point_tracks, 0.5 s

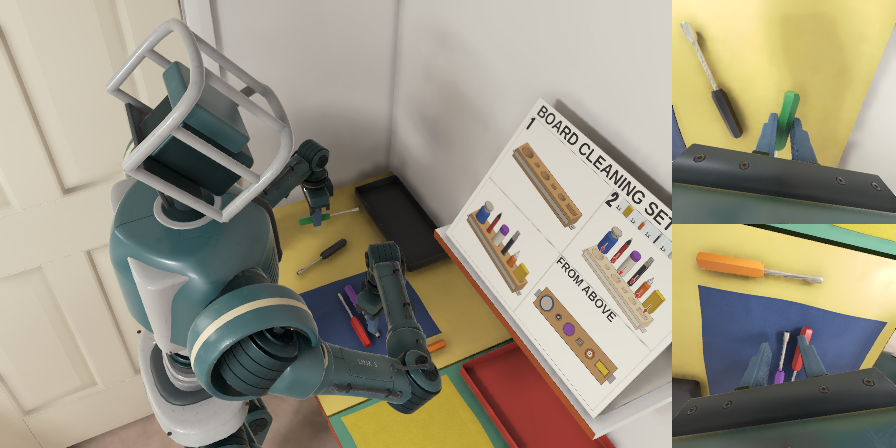R 97 216 1521, 1 71 70, -67 53 -52, 38. L -53 -15 1763, 1 70 71, -29 -68 67, 19. Base. Camera 2078, -1 -70 -72
0: (380.7, 285.4, 1.437)
1: (386.8, 312.6, 1.537)
2: (370.3, 328.4, 1.506)
10: (313.1, 182.2, 1.678)
11: (312.5, 212.1, 1.776)
12: (316.6, 222.2, 1.750)
base: (0.000, 0.000, 0.000)

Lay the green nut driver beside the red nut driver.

0: (427.5, 299.5, 1.418)
1: (417.2, 322.2, 1.525)
2: (428.3, 345.9, 1.480)
10: (320.7, 216.6, 1.572)
11: (323.5, 249.2, 1.664)
12: (319.8, 254.7, 1.651)
